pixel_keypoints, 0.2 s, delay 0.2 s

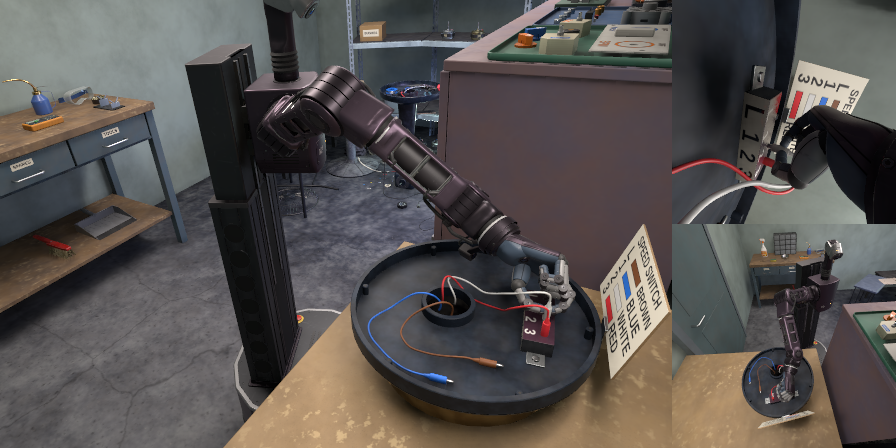R 296 126 639, -2 87 -49, 99 -4 -13, 0, tips 14 29 91, 16 46 92, 6 38 53, -8 36 48, -18 35 43. Base. Camera 575, -7 -86 -51

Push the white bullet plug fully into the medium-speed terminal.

R694521502705636502716635503t505525482i506477479m499500500r500500499l501500500 B500500500
